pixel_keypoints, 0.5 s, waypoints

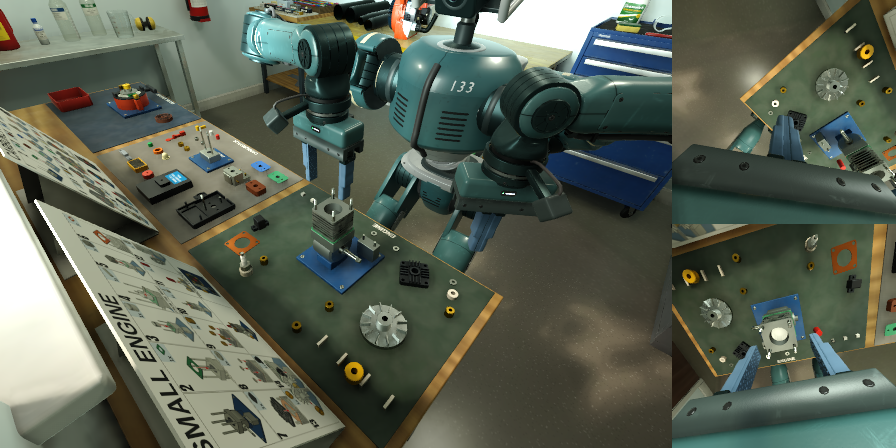R -15 -73 570, -2 74 67, -72 -47 50, 69. L 211 26 490, -2 75 67, -99 -9 6, 0. Base. Camera 528, 2 -75 -67

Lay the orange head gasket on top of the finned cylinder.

R416376622441475610411447599 L668423500630523500647525499
